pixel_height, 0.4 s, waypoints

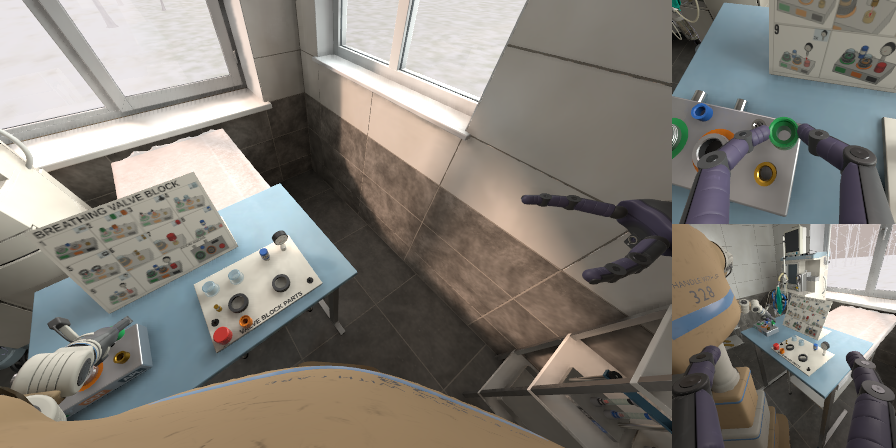R 322 259 192, -98 19 6, 8 12 99, 126, tips 0 -74 146, 0 74 147. L -570 614 136, -49 76 43, 65 -1 76, 25, tips 0 21 146, 0 -21 146. Base. Camera 729, 0 78 62, 100 0 0

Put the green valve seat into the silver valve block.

R559230470500500500500 L040381109500466503485t500488496i500519493 B500500500
